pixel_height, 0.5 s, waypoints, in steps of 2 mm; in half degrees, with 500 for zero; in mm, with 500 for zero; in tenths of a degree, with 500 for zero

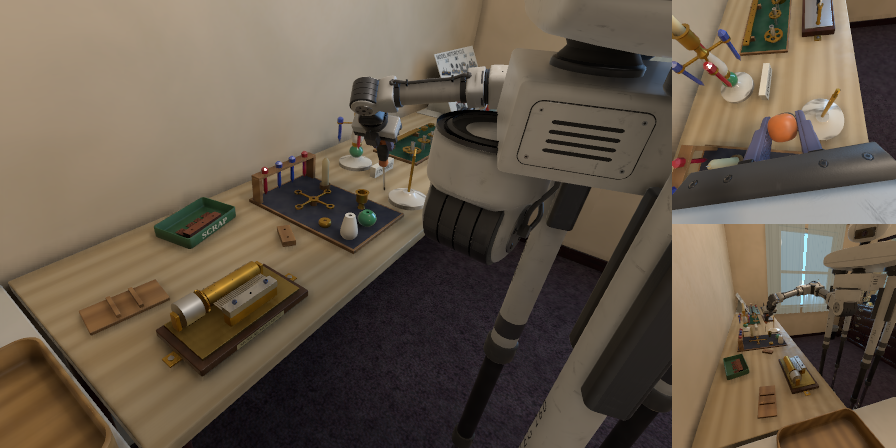R 144 383 1009, 31 71 63, 90 -1 -43, 32. Base. Camera 1348, 2 54 84, 100 -5 0

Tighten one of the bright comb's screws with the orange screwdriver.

R382144481458499520468 B500500500
